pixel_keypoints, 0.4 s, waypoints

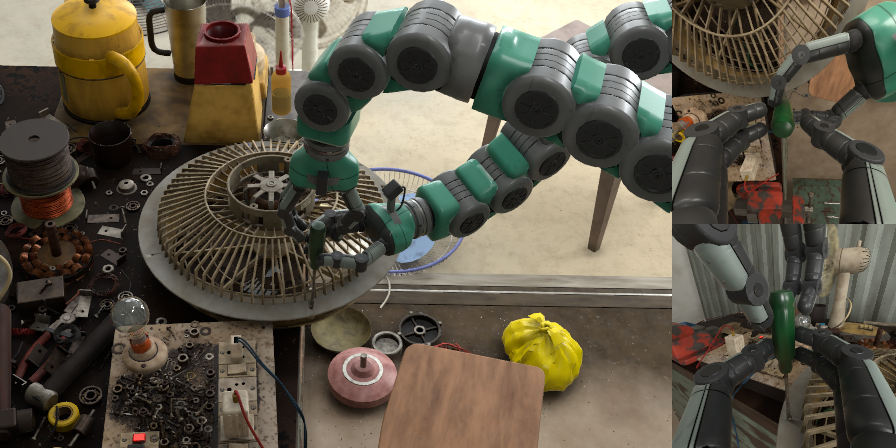R -23 38 1412, -87 29 -40, -49 -62 61, 17, tips 0 -17 145, 12 17 147, -12 17 147. L -24 8 1379, -8 73 68, 99 11 0, 33, tips 0 25 145, 12 -25 147, -12 -25 147. Camera 1163, 3 -74 -67

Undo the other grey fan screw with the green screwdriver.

R554502500488545503479531497t500515493i500487495m500487495 L487411499491527487470490512t500500500i500500500m500500500
